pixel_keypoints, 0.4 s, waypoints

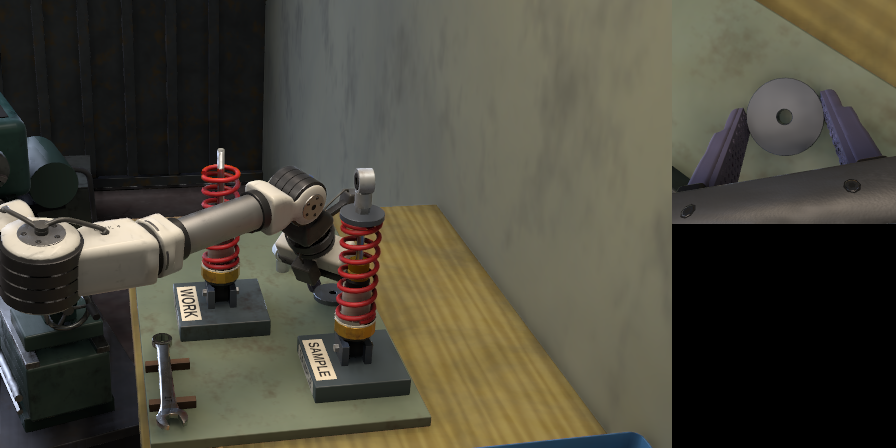R -5 99 1529, 22 61 76, 85 27 -46, 57. Base. Camera 798, 5 -90 -43

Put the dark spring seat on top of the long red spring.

R466430469469499470506519471 B500500500
